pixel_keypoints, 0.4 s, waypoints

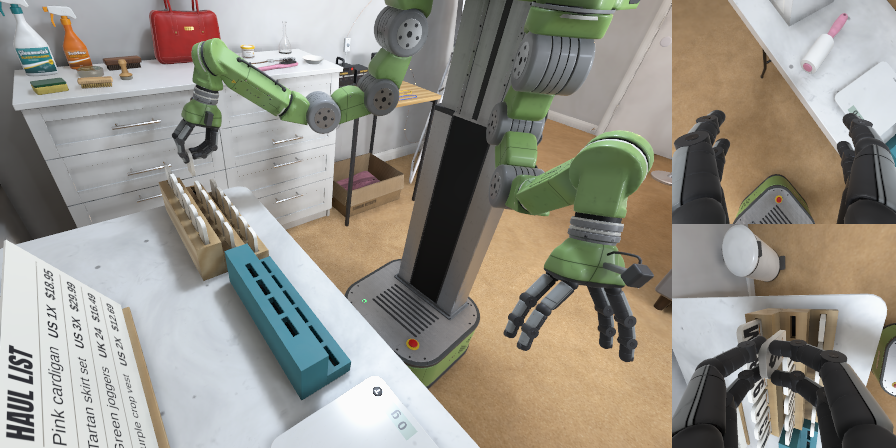R -378 -182 954, -33 85 41, 76 -2 65, 3, tips 18 -26 148, 18 -7 134, -18 -8 133, -18 -27 147. L 334 169 514, -13 98 15, -99 -12 -5, 126, tips 18 74 147, 18 -74 147, -18 -74 147, -18 74 147. Base. Camera 611, 6 -80 -60

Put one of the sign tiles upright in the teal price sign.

R394358387380428394387429389t500505499i500496498m500497498r500503499 L748554500 B500500500
